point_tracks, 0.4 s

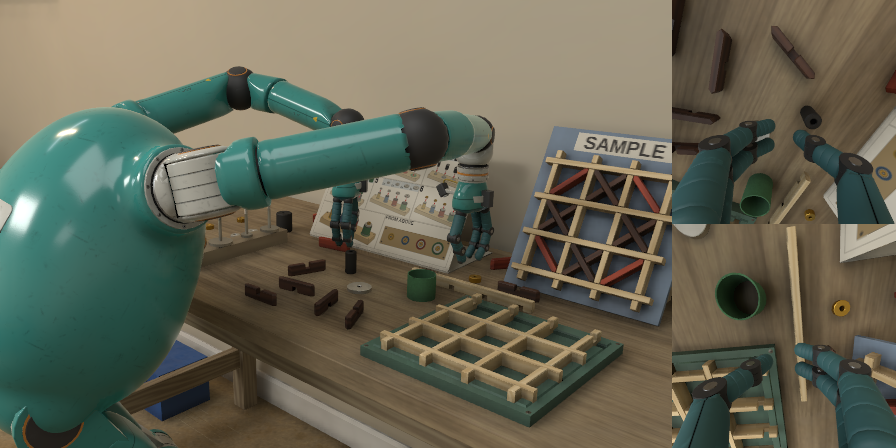R 260 58 1394, 0 96 26, 72 -18 67, 23, tips 0 -21 145, 12 20 147, -12 19 146. L 23 28 1497, 0 96 28, 31 -26 91, 19, tips 0 19 145, 12 -18 146, -12 -18 146. Base. Camera 1320, 0 -96 -28
0: (470.5, 192.8, 1.362)
1: (460.6, 254.6, 1.379)
2: (473.6, 250.1, 1.408)
3: (0.000, -0.021, 0.145)
4: (0.012, 0.020, 0.147)
5: (-0.012, 0.019, 0.146)
10: (346.5, 180.6, 1.464)
11: (348.8, 233.6, 1.515)
12: (343.2, 238.8, 1.479)
13: (0.000, 0.019, 0.145)
14: (0.012, -0.018, 0.146)
15: (-0.012, -0.018, 0.146)
base: (0.000, 0.000, 0.000)

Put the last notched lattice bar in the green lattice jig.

0: (471.0, 193.2, 1.360)
1: (461.0, 255.1, 1.378)
2: (474.1, 250.5, 1.407)
3: (0.000, -0.020, 0.145)
4: (0.012, 0.019, 0.147)
5: (-0.012, 0.020, 0.146)
10: (347.0, 180.8, 1.462)
11: (349.2, 233.8, 1.514)
12: (343.6, 239.0, 1.478)
14: (0.012, -0.017, 0.146)
15: (-0.012, -0.017, 0.146)
base: (-0.003, 0.019, 0.072)
